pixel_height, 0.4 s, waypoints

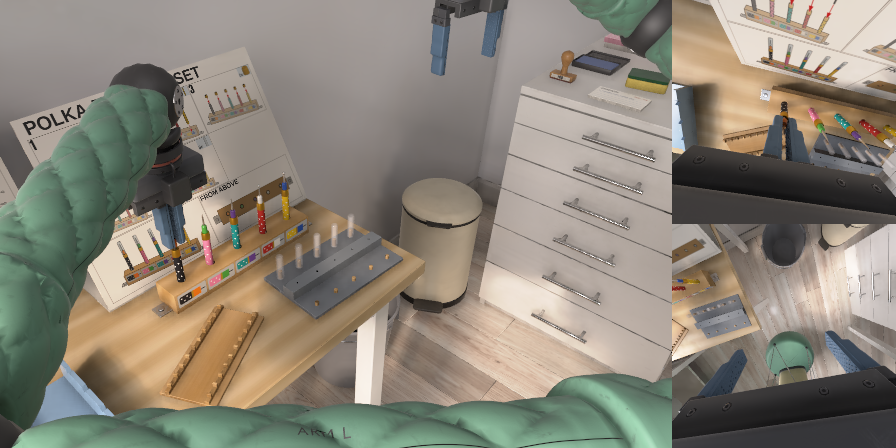R 199 311 866, 0 100 0, 76 0 65, 110. L -231 501 657, 0 100 -1, 67 1 74, 7. Camera 620, 0 59 81, 100 -1 0

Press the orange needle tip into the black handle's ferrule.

R464056308500500500500 L173242106500500500493
